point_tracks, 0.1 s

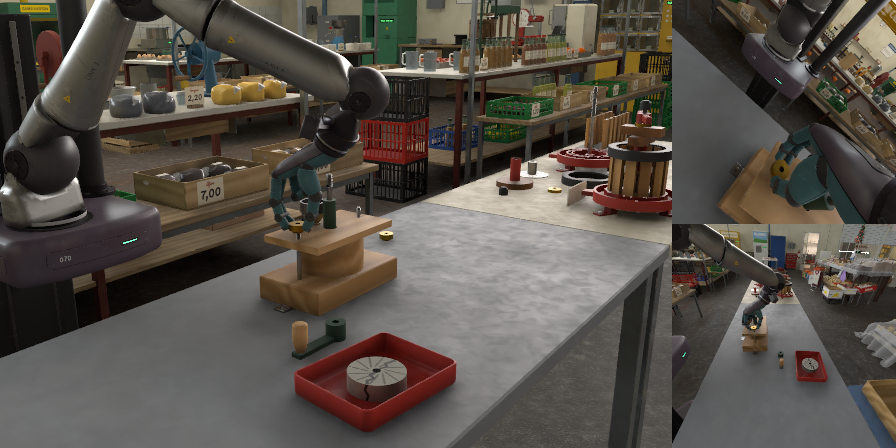R -63 -3 1107, 1 96 28, -85 -14 50, 22, tips 15 27 124, 24 63 125, 6 64 125, -10 43 56, -22 42 51. Base. Camera 446, -1 -96 -28
0: (293.8, 146.6, 1.072)
1: (306.5, 222.8, 1.096)
2: (285.0, 219.1, 1.117)
3: (0.015, 0.027, 0.124)
4: (0.024, 0.063, 0.125)
5: (0.006, 0.064, 0.125)
6: (-0.010, 0.043, 0.056)
7: (-0.022, 0.042, 0.051)
base: (0.000, 0.000, 0.000)

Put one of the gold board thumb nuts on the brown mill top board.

0: (294.9, 148.4, 1.074)
1: (304.3, 223.1, 1.104)
2: (288.9, 222.1, 1.110)
3: (0.017, 0.054, 0.115)
4: (0.021, 0.050, 0.121)
5: (0.005, 0.051, 0.120)
6: (-0.010, 0.044, 0.056)
